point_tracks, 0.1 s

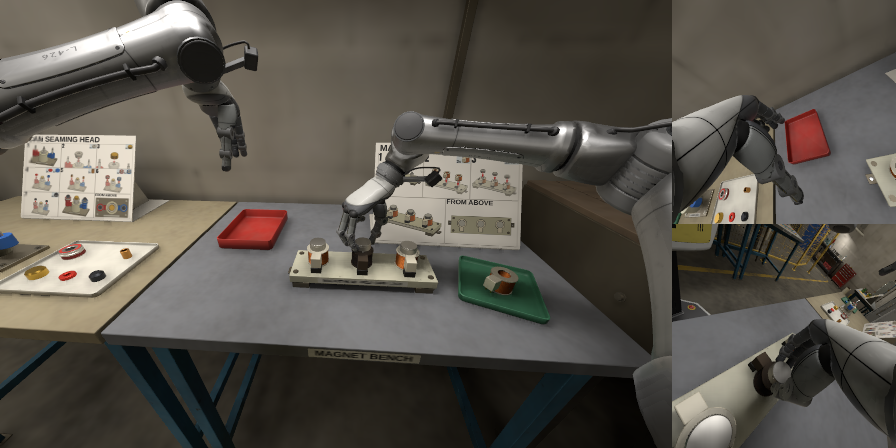R 61 41 544, 0 87 49, -93 18 -31, 30, tips 15 26 134, 26 72 135, 7 72 135, -11 47 60. L -211 -141 495, 0 88 48, 20 47 -86, 104, tips 9 10 133, 25 -112 135, 6 -113 135, -11 -113 131. Camera 394, 0 -88 -48
0: (364.9, 192.4, 0.484)
1: (371.0, 238.9, 0.551)
2: (351.7, 243.2, 0.536)
3: (0.015, 0.026, 0.134)
4: (0.026, 0.072, 0.135)
5: (0.007, 0.072, 0.135)
6: (-0.011, 0.047, 0.060)
10: (221.1, 90.3, 0.437)
11: (228.9, 163.5, 0.441)
12: (238.6, 149.9, 0.548)
13: (0.009, 0.010, 0.133)
14: (0.025, -0.112, 0.135)
15: (0.006, -0.113, 0.135)
16: (-0.011, -0.113, 0.131)

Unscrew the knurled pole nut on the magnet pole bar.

0: (364.3, 192.3, 0.485)
1: (365.6, 238.2, 0.554)
2: (356.7, 244.5, 0.531)
3: (0.014, 0.050, 0.126)
4: (0.024, 0.060, 0.132)
5: (0.006, 0.059, 0.131)
6: (-0.012, 0.046, 0.060)
10: (221.0, 90.2, 0.436)
11: (228.9, 163.5, 0.441)
12: (238.6, 149.9, 0.547)
